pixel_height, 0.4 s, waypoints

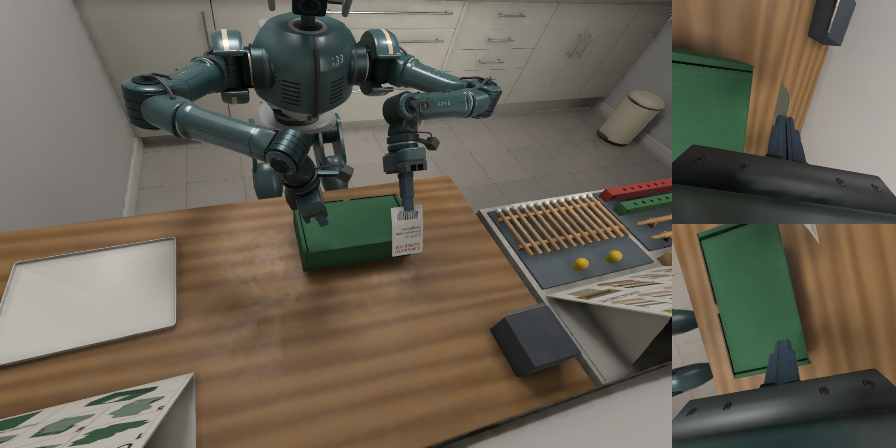R 27 559 464, 35 93 7, 22 -1 -98, 0. L 213 520 491, 17 70 -69, 17 -71 -68, 0. Base. Camera 712, 8 77 63, 99 -10 0

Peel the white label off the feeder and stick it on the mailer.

R322219153500500500501 L367191187500501500499
